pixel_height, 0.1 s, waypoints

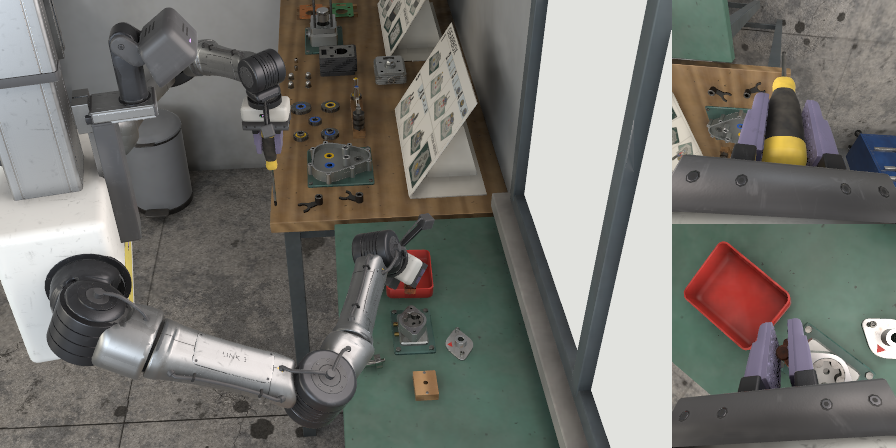R 113 1173 1308, 44 76 47, 74 0 -68, 11. L -177 991 1522, 0 100 0, -100 0 7, 29. Base. Camera 1280, -2 62 78, 100 4 0

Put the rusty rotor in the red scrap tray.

R409250098486500514489 L268143291500499500471 B500500500
